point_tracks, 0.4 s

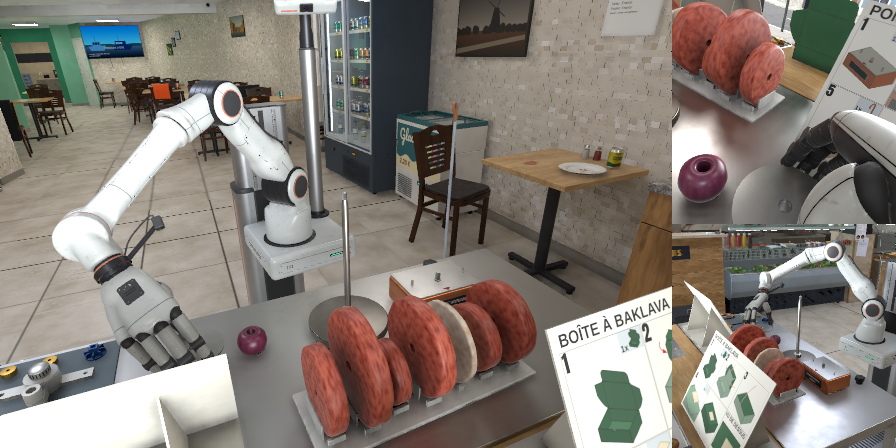R -275 237 767, 36 77 53, 59 25 -77, 105, tips 21 6 177, 30 134 178, 6 132 178, -18 126 172, -39 127 155. Camera 571, -4 -91 -40
0: (156.3, 304.3, 0.703)
1: (183.7, 330.3, 0.815)
2: (204.2, 361.9, 0.719)
3: (0.021, 0.006, 0.177)
4: (0.030, 0.134, 0.178)
5: (0.006, 0.132, 0.178)
6: (-0.018, 0.126, 0.172)
7: (-0.039, 0.127, 0.155)

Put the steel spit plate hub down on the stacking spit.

0: (154.2, 295.9, 0.696)
1: (183.2, 324.9, 0.802)
2: (201.4, 352.3, 0.717)
3: (0.025, 0.037, 0.175)
4: (0.028, 0.112, 0.179)
5: (0.006, 0.120, 0.177)
7: (-0.039, 0.129, 0.154)
